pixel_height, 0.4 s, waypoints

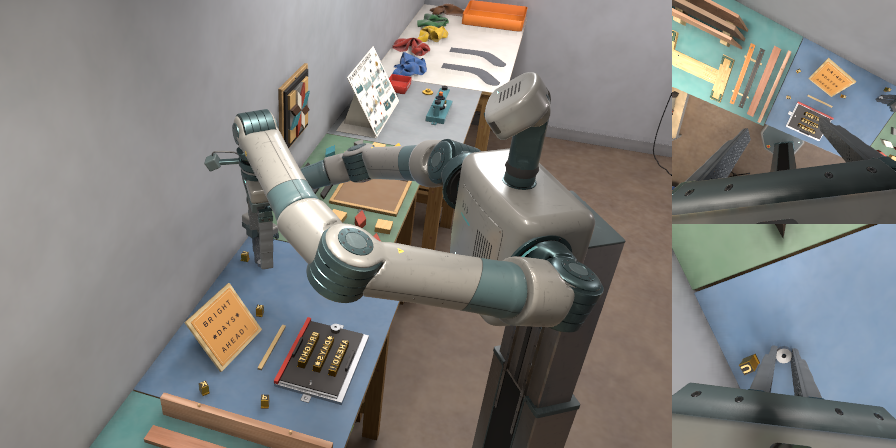R -206 1345 1703, 0 100 0, 71 -1 -71, 25. L -132 815 1095, 0 100 0, -26 0 96, 128. Base. Camera 1359, 2 57 82, 100 -3 0

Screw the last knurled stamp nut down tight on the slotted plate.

R261251060500495500475 L260242544500500500500 B500500500
